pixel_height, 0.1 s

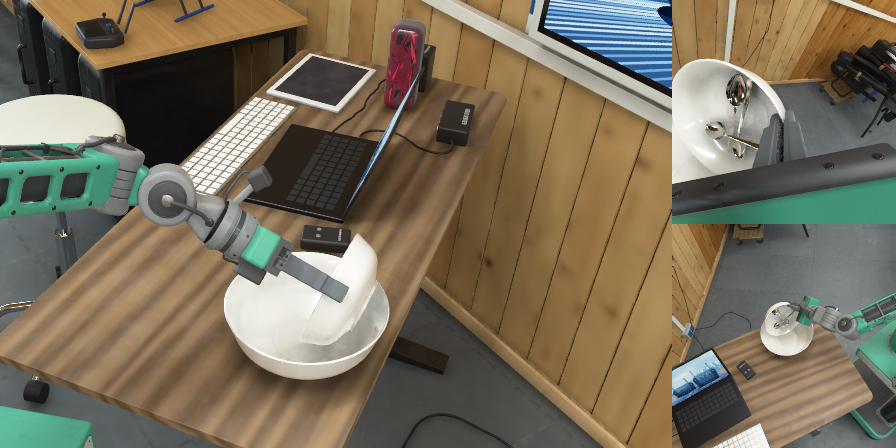R 50 726 821, 86 51 -6, 26 -53 -81, 4. Camera 908, 4 60 80, 100 -7 0

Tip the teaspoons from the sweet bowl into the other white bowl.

R333282190493494492496
